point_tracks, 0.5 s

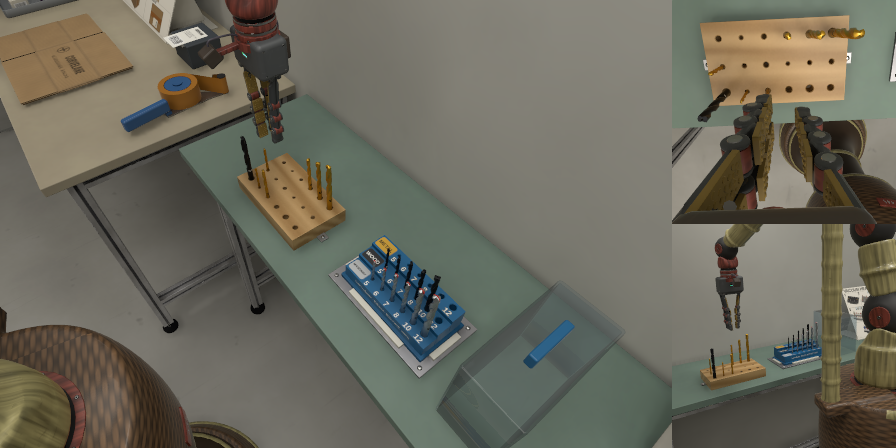R -117 -175 778, 1 64 77, 60 61 -52, 20. Camera 1576, -1 -64 -77
0: (261.4, 66.4, 0.686)
1: (265.4, 121.8, 0.788)
2: (276.7, 132.5, 0.767)

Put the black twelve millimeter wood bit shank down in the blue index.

0: (230.4, 66.1, 0.758)
1: (237.3, 116.5, 0.861)
2: (247.1, 126.4, 0.841)
